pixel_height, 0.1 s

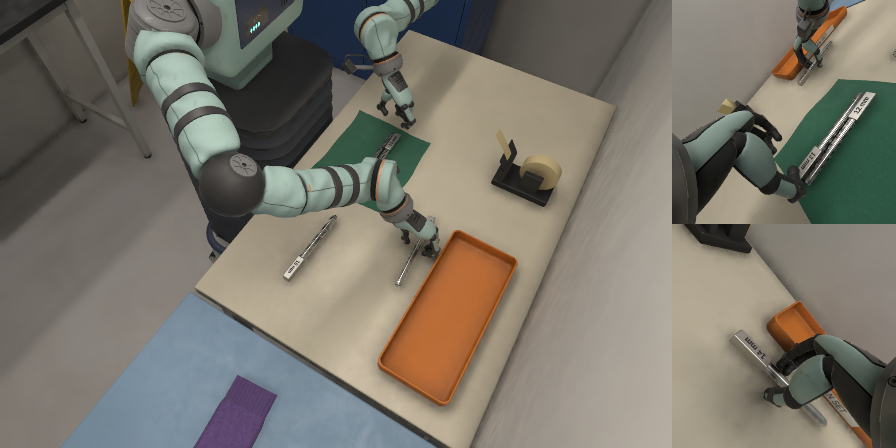R 160 871 486, 0 100 0, 88 0 -47, 30, tips 13 18 105, 18 61 105, 3 60 105. L 125 809 769, -7 100 -6, -71 0 71, 26, tips 13 -13 91, 13 -66 91, 5 -37 62. Base. Camera 883, -1 85 52, 100 1 0

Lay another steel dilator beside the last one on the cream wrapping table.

R416244008500500500499t500500500i500500501m500500500 L393121074t500501500i500499501m500500500
